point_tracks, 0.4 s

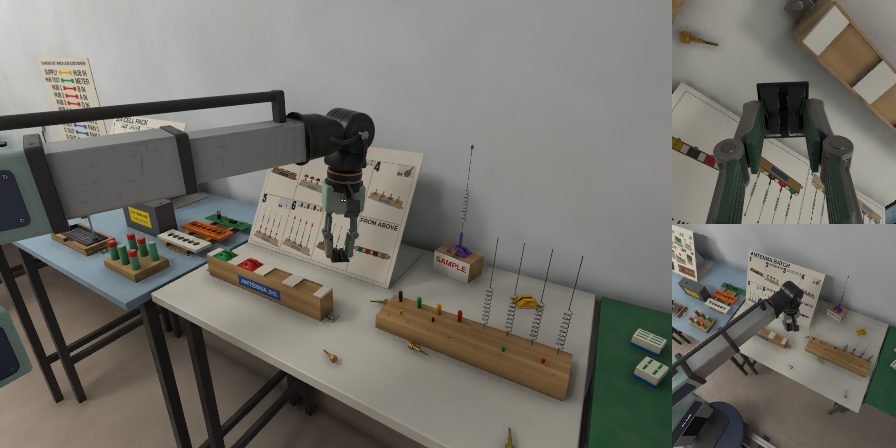R 6 47 764, -6 91 40, -98 1 -18, 27. Base. Camera 476, -2 -91 -41
0: (342.5, 188.9, 0.716)
1: (350.0, 247.0, 0.769)
2: (326.2, 247.6, 0.760)
base: (0.000, 0.000, 0.000)

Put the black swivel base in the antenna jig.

0: (283.5, 196.9, 0.736)
1: (287.3, 250.4, 0.797)
2: (273.9, 256.4, 0.769)
